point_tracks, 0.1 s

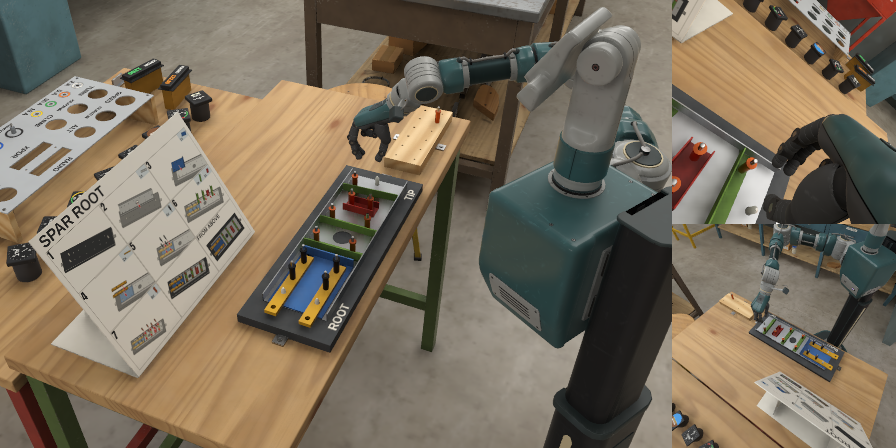R 74 -153 1587, 1 77 64, -91 -25 32, 27, tips 15 27 124, 24 69 126, 7 69 126, -10 40 66, -22 39 59. Base. Camera 1013, 0 -77 -64
0: (370.0, 105.3, 1.510)
1: (378.9, 155.4, 1.580)
2: (359.1, 150.7, 1.595)
3: (0.015, 0.027, 0.124)
4: (0.024, 0.069, 0.126)
5: (0.007, 0.069, 0.126)
6: (-0.010, 0.040, 0.066)
7: (-0.022, 0.039, 0.059)
base: (0.000, 0.000, 0.000)

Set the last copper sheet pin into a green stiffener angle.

0: (383.0, 94.8, 1.541)
1: (390.2, 144.4, 1.611)
2: (371.6, 140.0, 1.624)
4: (0.024, 0.067, 0.126)
5: (0.006, 0.068, 0.126)
7: (-0.021, 0.039, 0.059)
